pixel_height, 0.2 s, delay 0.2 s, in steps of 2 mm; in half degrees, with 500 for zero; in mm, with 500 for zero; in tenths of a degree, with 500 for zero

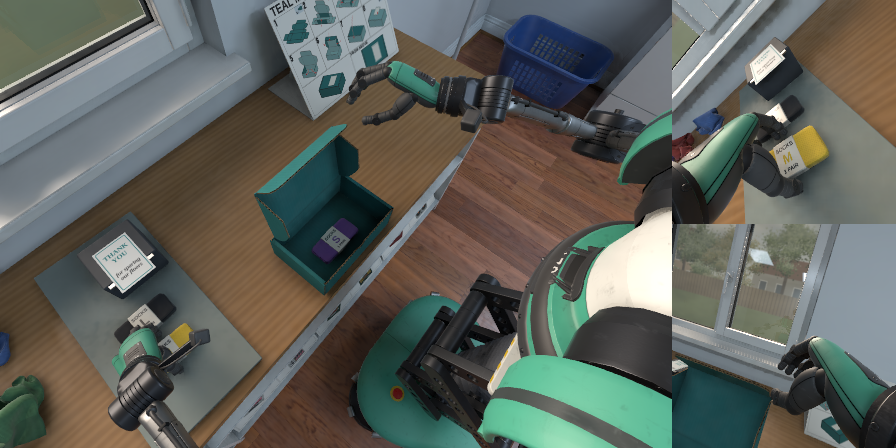R 60 464 479, -74 67 -2, -59 -64 49, 30, tips 15 24 124, 21 69 125, 4 69 125, -13 70 122, -28 72 109. L -317 741 91, 0 100 0, 72 0 -69, 74, tips 14 -2 125, 24 -91 125, 6 -91 125, -10 -40 66, -21 -39 60. Base. Camera 1545, 3 89 46, 100 -3 0

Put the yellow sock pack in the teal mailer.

R360107541500500500499t500500500i500499500m500499500r500499500l501500500 L165351402500500500481t500489500i500512500m500512500r500500500l499500499 B500500500
